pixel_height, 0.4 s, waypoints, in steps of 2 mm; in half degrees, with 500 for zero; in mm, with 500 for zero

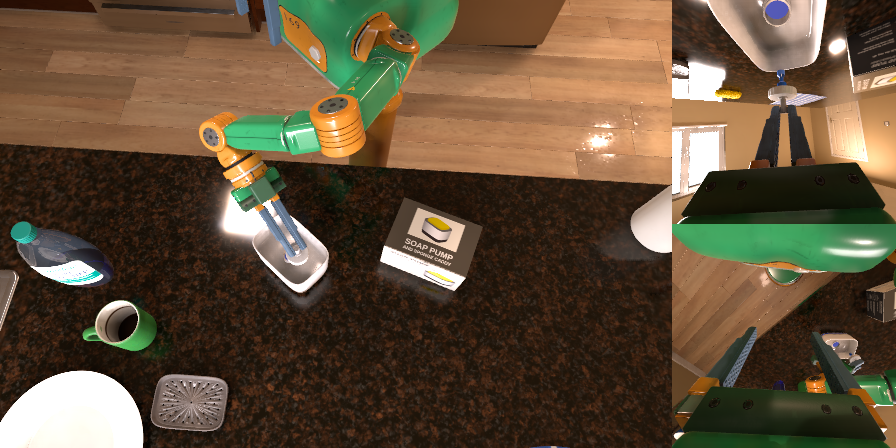R -131 585 618, 0 100 0, 65 0 -76, 80. L -73 765 286, 50 56 -66, 80 0 60, 11. Camera 1842, 0 92 39, 100 0 0

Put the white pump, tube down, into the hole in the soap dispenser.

R258020629500500500500 L282226539501490501489
